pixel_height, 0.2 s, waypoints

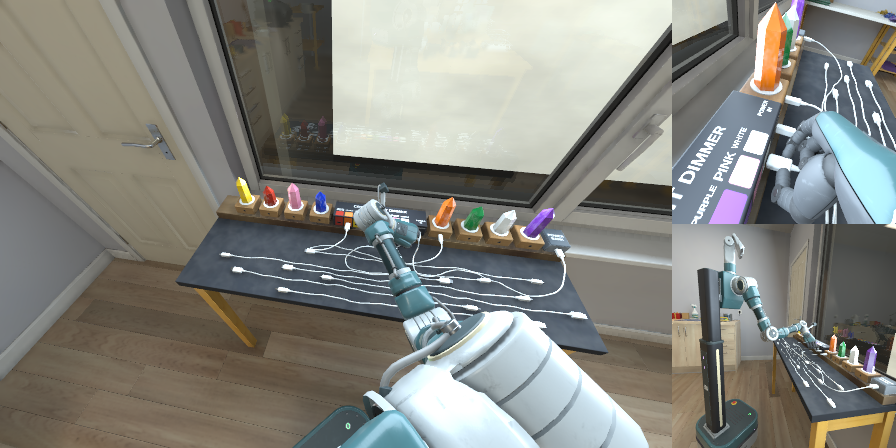R 226 644 522, 15 90 41, 96 -4 -27, 4, tips 16 34 107, 18 61 110, 6 45 62, -10 43 56, -22 41 51. Base. Head -35 48. Camera 693, 0 74 67, 100 0 0

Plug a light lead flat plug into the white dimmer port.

R402233050500502500496t505527480i507472477m500500500r500500500l501500500 B500500500
